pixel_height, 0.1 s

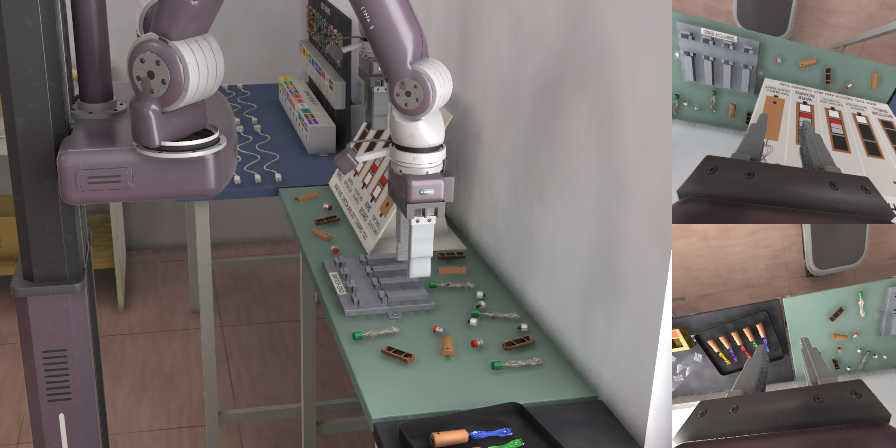R 101 488 1143, 0 100 0, -19 0 98, 45. L 76 471 1770, 0 100 0, -21 0 98, 45. Base. Camera 722, 0 36 93, 100 0 0

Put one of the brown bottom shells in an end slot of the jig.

R431250231500494500488 L361120241500488500488 B500500500
